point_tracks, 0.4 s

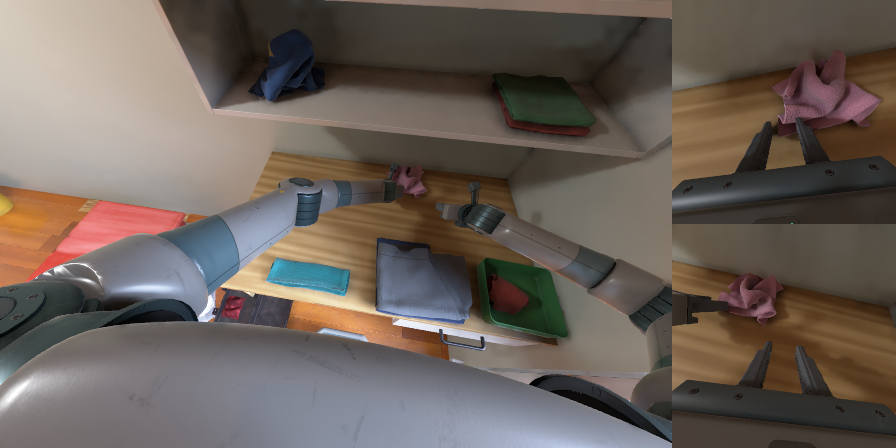R 413 -65 844, 6 -21 98, 100 7 -5, 42. L 224 -162 995, 23 -20 95, 96 21 -18, 42. Base. Head 10 58. Camera 1582, 0 -53 -85
0: (459.9, 210.7, 0.727)
1: (436.2, 205.2, 0.845)
2: (452.9, 206.3, 0.842)
10: (385.1, 187.8, 0.881)
11: (392.4, 187.7, 0.989)
12: (378.5, 185.2, 1.001)
base: (0.000, 0.000, 0.000)
head: (0.174, 1.013)

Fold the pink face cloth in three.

0: (459.8, 210.7, 0.727)
1: (436.1, 205.2, 0.845)
2: (452.9, 206.3, 0.842)
10: (384.8, 188.5, 0.885)
11: (392.1, 188.3, 0.993)
12: (378.2, 185.8, 1.005)
